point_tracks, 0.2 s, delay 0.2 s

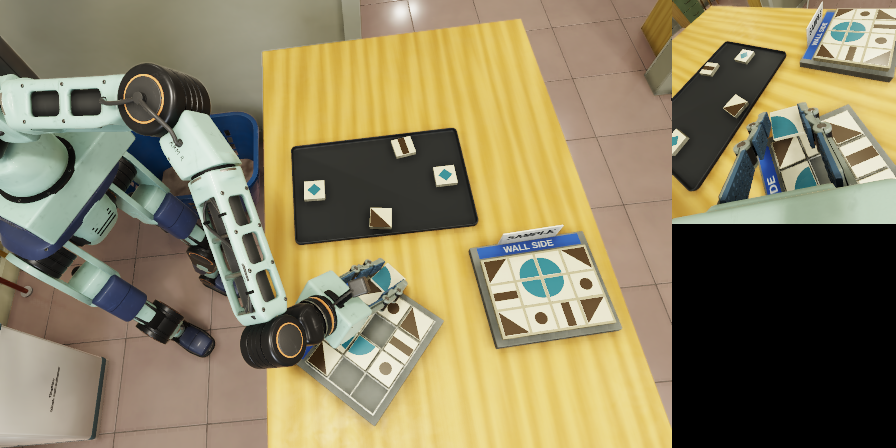R 88 97 824, 61 -21 76, 68 64 -36, 44. Base. Camera 880, -9 -43 -90
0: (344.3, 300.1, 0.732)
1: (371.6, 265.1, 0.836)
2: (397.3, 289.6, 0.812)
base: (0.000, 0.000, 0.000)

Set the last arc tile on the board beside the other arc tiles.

0: (339.9, 359.6, 0.711)
1: (362.8, 314.2, 0.816)
2: (388.8, 333.6, 0.798)
